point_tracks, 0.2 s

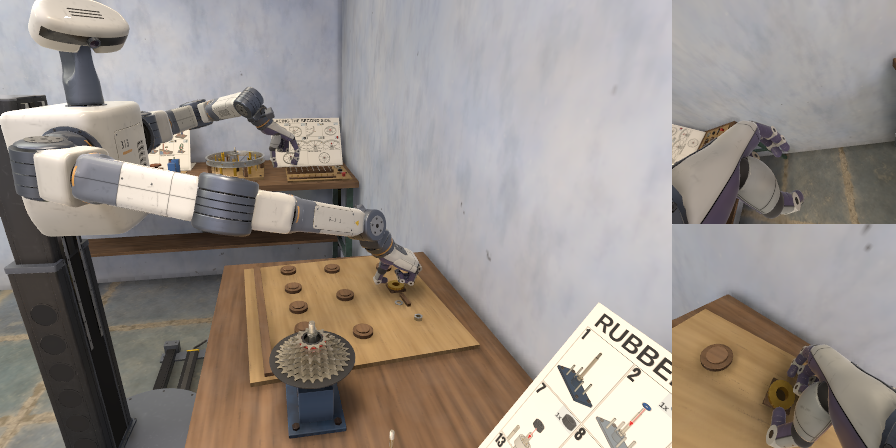R 150 148 999, -5 84 55, 97 -8 22, 28, tips 16 17 106, 16 77 107, 6 43 74, -10 40 66, -21 39 59. L -171 -207 1329, 1 93 36, -81 22 -54, 55, tips 15 -12 124, 24 -82 125, 7 -82 125, -10 -40 66, -21 -39 59. Base. Camera 526, 0 -93 -36
0: (401.5, 243.4, 0.934)
1: (385.6, 283.0, 0.994)
2: (403.4, 280.9, 1.004)
3: (0.016, 0.017, 0.106)
4: (0.016, 0.077, 0.107)
5: (0.006, 0.043, 0.074)
6: (-0.010, 0.040, 0.066)
7: (-0.021, 0.039, 0.059)
10: (281.7, 124.3, 1.286)
11: (273.7, 162.5, 1.309)
12: (293.5, 159.5, 1.349)
13: (0.015, -0.012, 0.124)
14: (0.024, -0.082, 0.125)
15: (0.007, -0.082, 0.125)
16: (-0.010, -0.040, 0.066)
17: (-0.021, -0.039, 0.059)
base: (0.000, 0.000, 0.000)

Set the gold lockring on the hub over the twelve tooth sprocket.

0: (400.9, 248.0, 0.938)
1: (385.4, 287.3, 0.999)
2: (403.1, 285.0, 1.009)
3: (0.016, 0.018, 0.106)
5: (0.007, 0.043, 0.074)
6: (-0.011, 0.040, 0.066)
10: (281.7, 124.3, 1.286)
11: (273.6, 162.5, 1.309)
12: (293.6, 159.5, 1.350)
17: (-0.021, -0.040, 0.059)
